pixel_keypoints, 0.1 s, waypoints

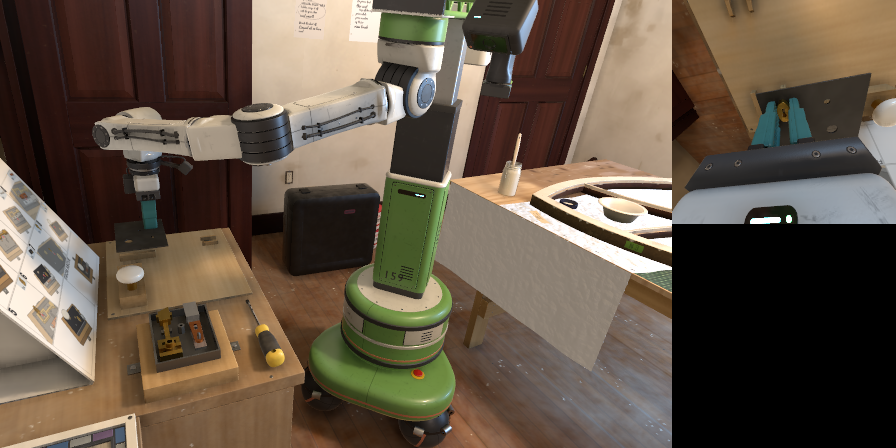R -436 -7 1077, -8 90 43, 41 43 -80, 18. Base. Camera 592, 8 -90 -43

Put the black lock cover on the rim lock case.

R319436430323509428324515439 B500500500
